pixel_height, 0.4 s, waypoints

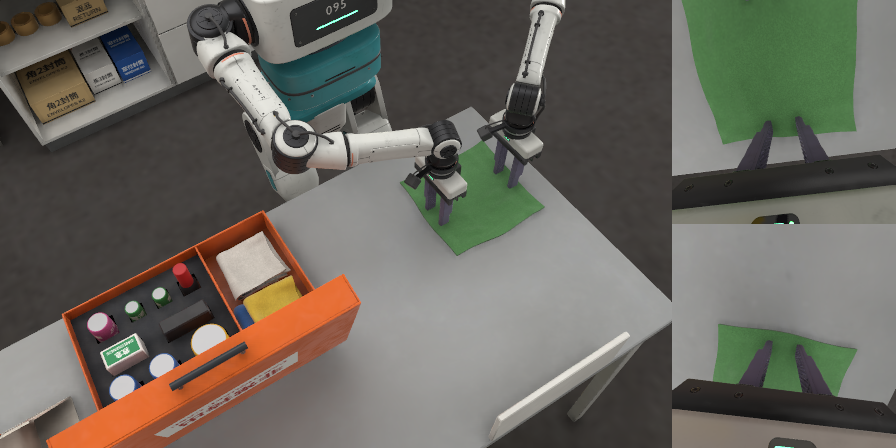R 140 1237 841, 1 100 0, -51 0 86, 42. L 314 1237 940, 0 100 0, -51 0 86, 42. Base. Camera 1253, -7 83 55, 100 8 0

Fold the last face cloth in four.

R436212013500500500485 L505175013500500500485 B500500500
